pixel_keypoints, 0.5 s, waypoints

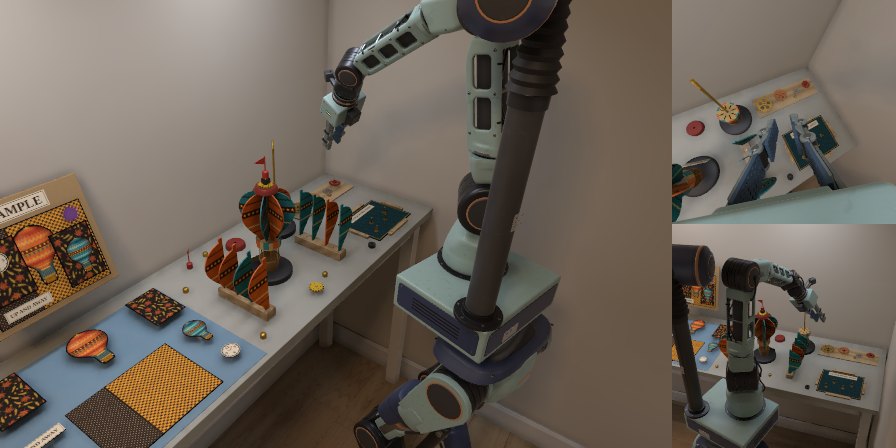R -9 -232 1342, -17 41 90, 73 -56 39, 24. Base. Camera 794, 3 -85 -52

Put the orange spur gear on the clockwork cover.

R488379646476420632487412631 B500500500
